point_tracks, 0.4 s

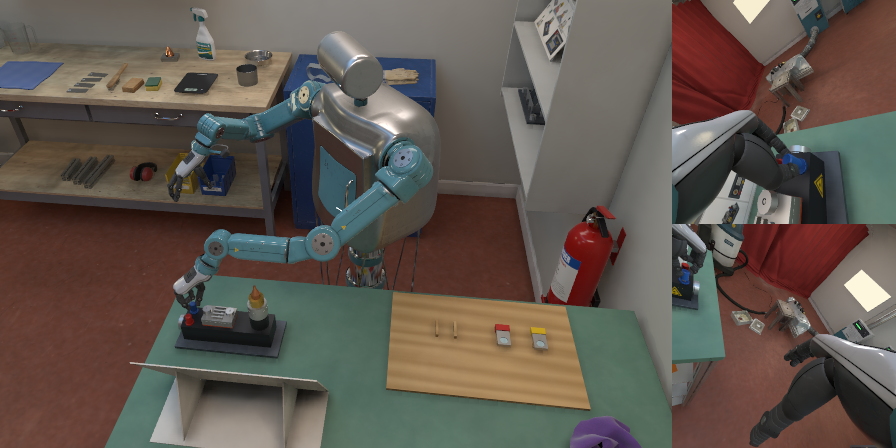R -463 -105 1803, 1 77 64, -84 35 -41, 96, tips 15 -12 123, 21 106 124, 4 106 125. L -408 229 1587, 1 77 64, 88 -31 36, 3, tips 16 -34 123, 16 -59 125, 7 -45 63. Base. Camera 1283, -1 -77 -64
0: (184.9, 159.2, 1.727)
1: (208.5, 184.7, 1.827)
2: (174.5, 196.5, 1.779)
3: (0.015, -0.012, 0.123)
4: (0.021, 0.106, 0.124)
5: (0.004, 0.106, 0.125)
10: (183.6, 273.3, 1.510)
11: (195.5, 301.9, 1.591)
12: (187.5, 304.9, 1.583)
13: (0.016, -0.034, 0.123)
14: (0.016, -0.059, 0.125)
15: (0.007, -0.045, 0.063)
base: (0.000, 0.000, 0.000)

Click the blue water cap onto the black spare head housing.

10: (184.2, 273.9, 1.513)
11: (195.2, 302.8, 1.592)
12: (188.3, 305.3, 1.585)
13: (0.020, -0.064, 0.109)
14: (0.022, -0.028, 0.109)
